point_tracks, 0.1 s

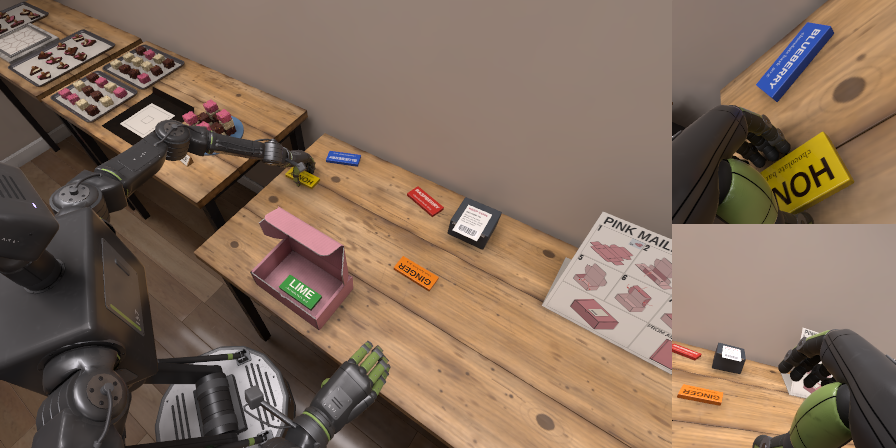R 38 261 734, 31 -3 95, 64 -73 -24, 64, tips 16 7 125, 21 86 125, 4 86 125, -13 86 122, -27 89 109. L -113 -175 1428, 9 58 81, -57 69 -44, 59, tips 14 -7 124, 21 -81 125, 4 -81 126, -13 -82 122, -27 -81 111. Base. Camera 1842, -8 -60 -80
0: (335.8, 390.1, 0.620)
1: (341.0, 376.1, 0.743)
2: (370.2, 347.3, 0.724)
3: (0.016, 0.007, 0.125)
4: (0.021, 0.086, 0.125)
5: (0.004, 0.086, 0.125)
6: (-0.013, 0.086, 0.122)
7: (-0.027, 0.089, 0.109)
10: (298.7, 151.2, 1.331)
11: (297.5, 182.3, 1.410)
12: (310.6, 168.4, 1.445)
13: (0.014, -0.007, 0.124)
14: (0.021, -0.081, 0.125)
15: (0.004, -0.081, 0.126)
16: (-0.013, -0.082, 0.122)
17: (-0.027, -0.081, 0.111)
base: (0.000, 0.000, 0.000)

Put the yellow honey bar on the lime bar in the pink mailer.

0: (335.9, 389.9, 0.620)
1: (341.0, 376.0, 0.744)
2: (370.2, 347.2, 0.724)
3: (0.016, 0.007, 0.124)
6: (-0.013, 0.087, 0.122)
10: (298.7, 151.8, 1.333)
11: (299.1, 181.0, 1.417)
12: (309.1, 170.4, 1.444)
13: (0.015, -0.019, 0.124)
14: (0.021, -0.074, 0.125)
15: (0.004, -0.074, 0.126)
16: (-0.013, -0.074, 0.122)
17: (-0.027, -0.079, 0.110)
